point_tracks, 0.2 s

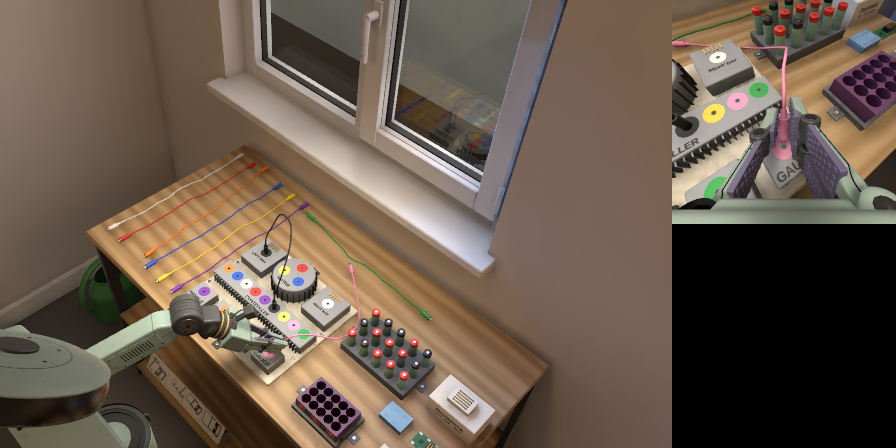R -144 284 1543, 75 35 56, 18 71 -68, 12. Base. Camera 2170, 4 -70 -71
0: (233.3, 328.6, 1.476)
1: (274.4, 335.8, 1.554)
2: (276.0, 347.0, 1.532)
base: (0.000, 0.000, 0.000)

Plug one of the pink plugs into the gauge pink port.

0: (232.1, 329.7, 1.477)
1: (273.3, 337.3, 1.555)
2: (274.7, 347.6, 1.535)
